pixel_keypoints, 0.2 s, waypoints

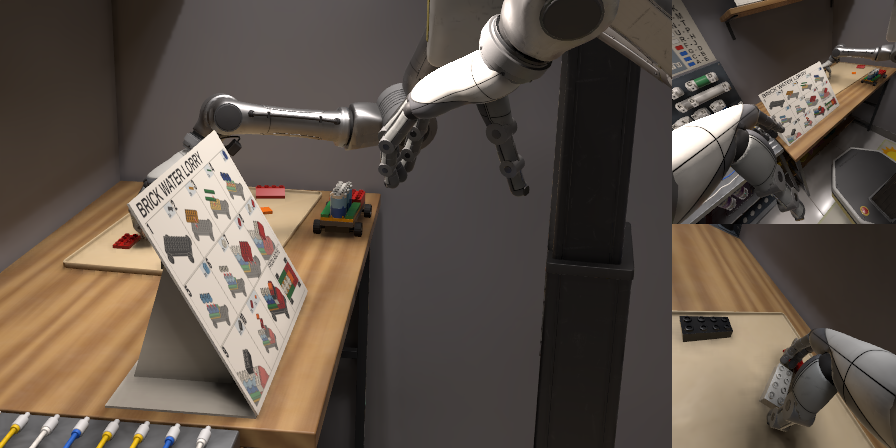R -308 9 1793, -2 95 30, -91 11 -39, 73, tips 11 6 134, 25 94 135, 7 96 135, -11 43 71. L 123 -52 957, 13 81 57, 90 14 -42, 104, tips 9 10 133, 25 -112 135, 6 -113 135, -11 -113 131. Base. Camera 578, 2 -95 -30

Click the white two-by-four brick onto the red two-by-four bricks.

R332416501357505499312512502t501505500i500494500m500495500r500500499 L615259499683434500565411500i500500500 B500500500
